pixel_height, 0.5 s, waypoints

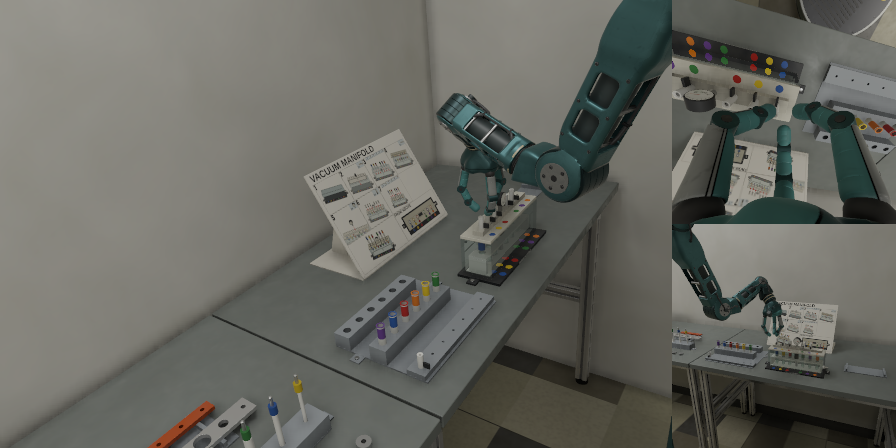R 267 489 1068, 1 100 3, -84 2 -55, 23, tips 0 -20 153, 18 10 152, -17 10 153. Base. Camera 674, -6 41 91, 99 15 0

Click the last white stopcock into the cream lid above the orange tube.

R454262140497477501499i500500500m500500500 B500500500
